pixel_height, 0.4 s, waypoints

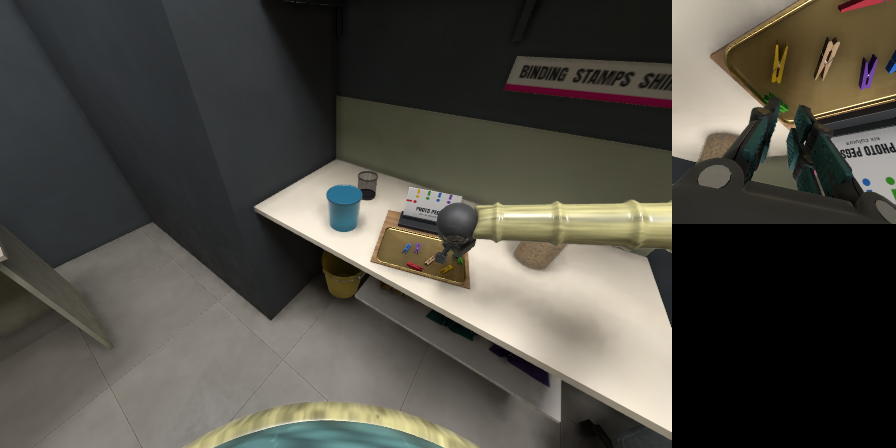R 371 533 520, 41 81 41, -48 -19 86, 20. Camera 623, 0 64 77, 100 0 0

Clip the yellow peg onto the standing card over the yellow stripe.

R449260068491495473500
